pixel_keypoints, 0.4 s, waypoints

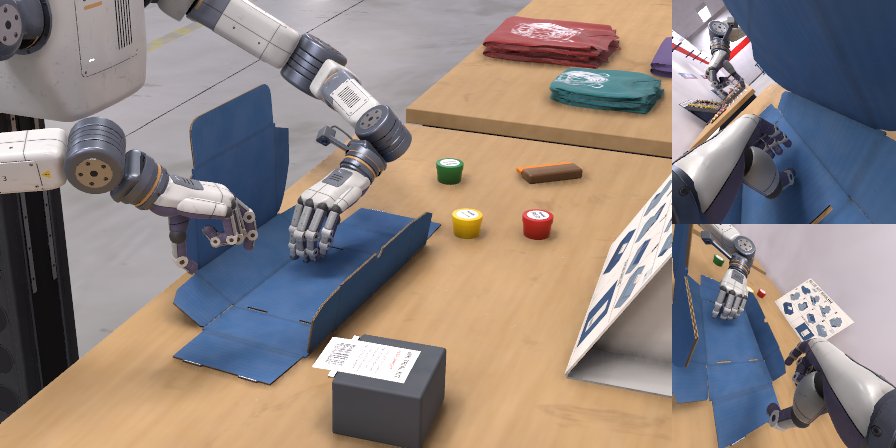R -151 41 1442, 23 85 47, 91 -36 20, 43, tips 15 7 119, 15 86 120, 6 43 74, -10 40 66, -22 39 60. L -40 41 1729, -20 96 18, 63 -1 78, 30, tips 13 -25 122, 23 -72 128, 3 -68 126, -13 -67 122, -28 -68 109. Base. Camera 1571, 0 -91 -41

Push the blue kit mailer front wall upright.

R327437502338568504384534504t500500500i500499500m500500500r499500500l500500500 L497421496491531496472533498t502499502i499503498m501500499r500499500l500498500 B500500500
